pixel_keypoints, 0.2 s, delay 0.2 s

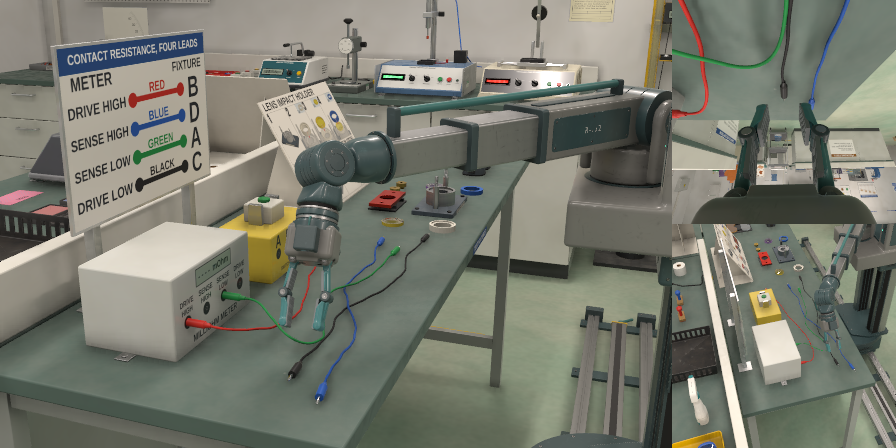R -48 135 1109, -14 97 -22, 96 8 -25, 36. Base. Camera 530, 0 -95 -30

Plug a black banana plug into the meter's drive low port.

R474572489442692490480699489 B500500500
